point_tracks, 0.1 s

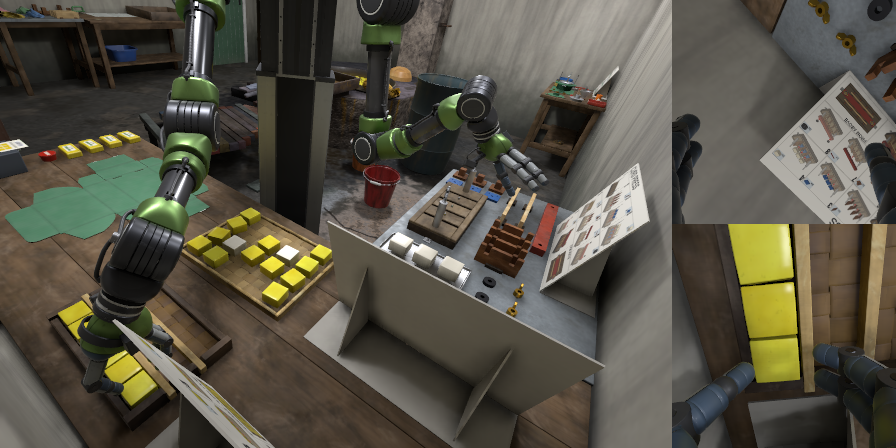R -331 246 548, -11 81 58, 60 -41 69, 46, tips 0 -32 146, 12 31 147, -12 31 147. L 440 -87 778, 54 84 -9, 13 3 99, 126, tips 0 75 145, 12 -74 147, -12 -74 147. Base. Camera 622, 11 -80 -58
0: (115.5, 326.0, 0.478)
1: (114.6, 386.4, 0.525)
2: (155.2, 357.5, 0.570)
3: (0.000, -0.032, 0.146)
4: (0.012, 0.031, 0.147)
5: (-0.012, 0.031, 0.147)
10: (492.1, 144.6, 0.789)
11: (509.4, 190.1, 0.850)
12: (536.4, 181.4, 0.705)
13: (0.000, 0.075, 0.145)
14: (0.012, -0.074, 0.147)
15: (-0.012, -0.074, 0.147)
base: (0.000, 0.000, 0.000)

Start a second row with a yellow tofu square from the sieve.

0: (136.4, 289.6, 0.518)
1: (133.5, 348.5, 0.565)
2: (169.9, 324.0, 0.611)
5: (-0.012, 0.032, 0.147)
10: (491.9, 144.4, 0.789)
11: (509.3, 189.9, 0.851)
12: (536.2, 181.2, 0.706)
